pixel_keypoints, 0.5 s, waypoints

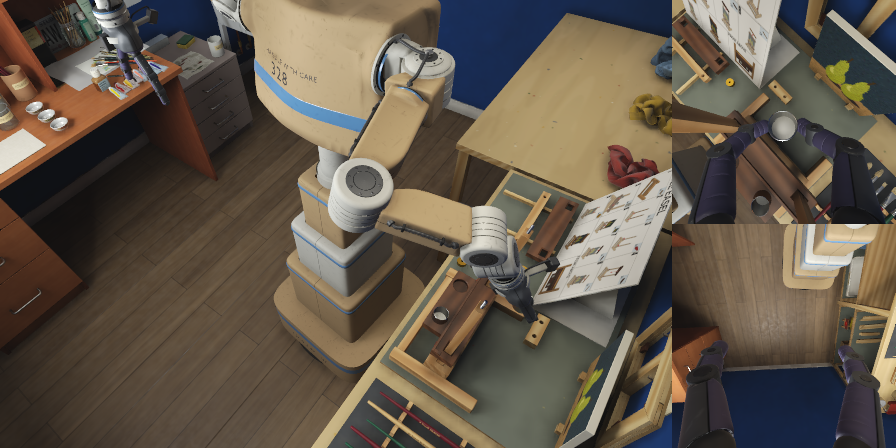R -416 -302 979, 7 61 79, 73 51 -46, 126, tips 0 -74 146, 0 74 147. L 382 156 911, 51 43 74, 20 78 -59, 28, tips 0 21 146, 0 -23 146. Base. Camera 1100, -6 -61 -79

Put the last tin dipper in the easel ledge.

R286215501293275501329312500 L619562591639585600630568586t500489496i500515495 B500500500
